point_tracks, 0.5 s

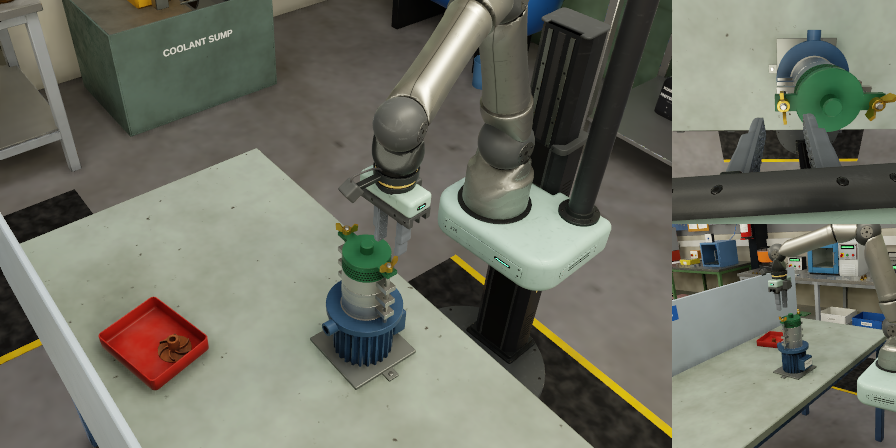R 89 26 1159, -1 75 66, -66 -50 56, 36. Base. Camera 1117, 1 -75 -66
0: (394.4, 180.8, 1.079)
1: (401.9, 247.9, 1.143)
2: (377.8, 230.2, 1.174)
base: (0.000, 0.000, 0.000)

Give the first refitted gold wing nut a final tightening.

0: (392.9, 207.6, 1.113)
1: (400.6, 271.1, 1.178)
2: (376.4, 253.9, 1.208)
